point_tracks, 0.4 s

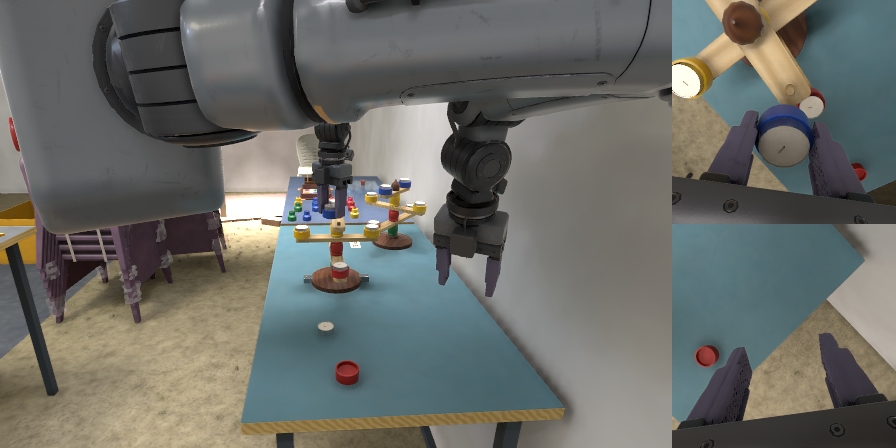R 209 89 616, 13 84 52, 86 17 -49, 62. L -11 -35 988, -1 94 33, 76 22 -62, 46. Base. Camera 1336, 1 -95 -33
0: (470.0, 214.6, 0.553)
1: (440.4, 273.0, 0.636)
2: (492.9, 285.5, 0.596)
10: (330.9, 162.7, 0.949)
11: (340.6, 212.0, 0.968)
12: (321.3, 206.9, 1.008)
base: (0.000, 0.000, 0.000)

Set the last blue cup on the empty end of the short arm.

10: (338.7, 168.4, 0.972)
11: (345.4, 215.8, 0.996)
12: (330.7, 211.7, 1.027)
